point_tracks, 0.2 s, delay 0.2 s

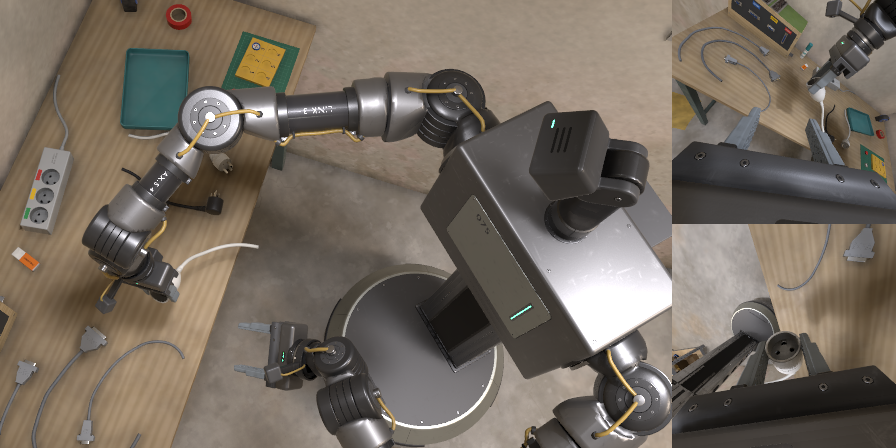R -334 129 1416, 14 44 89, -94 -23 26, 43. L -164 221 1328, -83 -5 56, 9 -99 5, 64. Camera 1617, 10 -33 -94
0: (136.7, 266.5, 1.309)
1: (174.8, 295.0, 1.408)
2: (145.7, 286.6, 1.424)
10: (297.3, 356.4, 1.261)
11: (245.9, 322.9, 1.330)
12: (241.2, 370.0, 1.326)

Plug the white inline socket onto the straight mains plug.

0: (139.0, 273.5, 1.307)
1: (173.9, 312.5, 1.390)
2: (154.2, 300.4, 1.415)
10: (297.3, 356.1, 1.261)
11: (246.0, 322.6, 1.330)
12: (241.3, 369.7, 1.325)
